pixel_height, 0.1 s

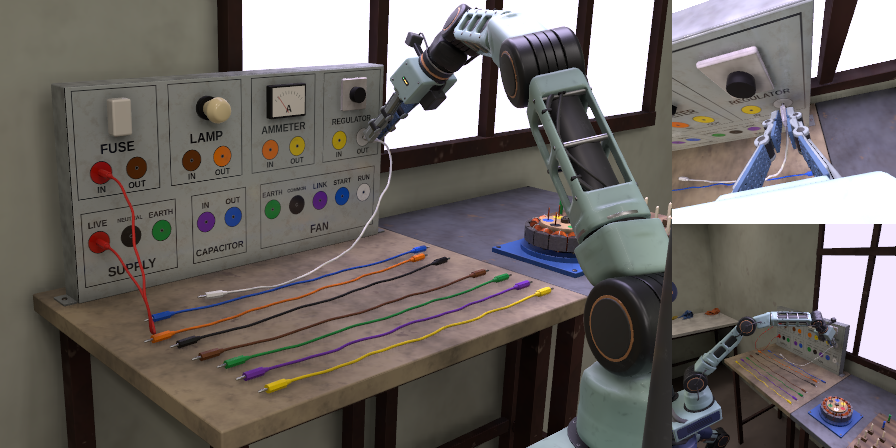R 83 282 1618, -49 71 51, 72 1 69, 11. Base. Camera 504, 1 28 96, 100 -2 0

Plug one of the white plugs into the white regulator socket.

R374130222500500500489 B500500500
